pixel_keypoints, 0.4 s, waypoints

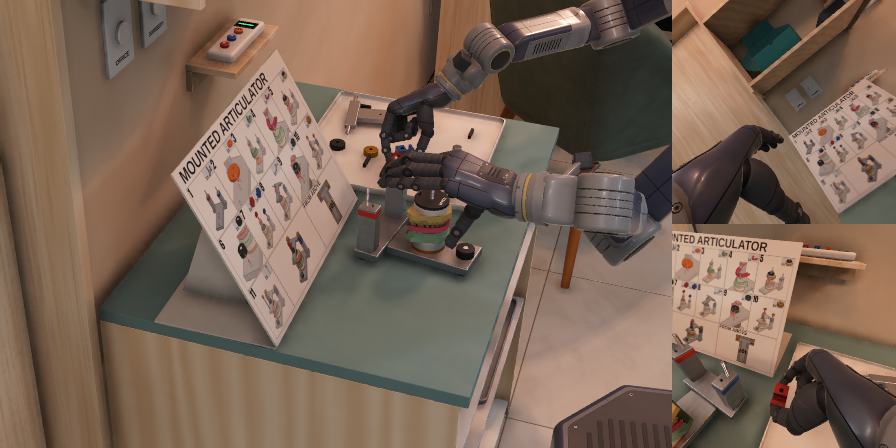R 112 -115 1926, -17 98 7, -96 -18 21, 14, tips 15 26 124, 17 66 125, 7 44 64, -10 41 57, -21 41 52. L 112 -23 1432, -64 45 62, 66 74 15, 96, tips 15 12 123, 21 -106 124, 4 -106 125, -13 -107 122, -28 -104 102. Base. Camera 1054, 3 -83 -56

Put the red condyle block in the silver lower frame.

R571251453562360454550357454t502520494i501480493m500500499r499501499l500500499 L653405500
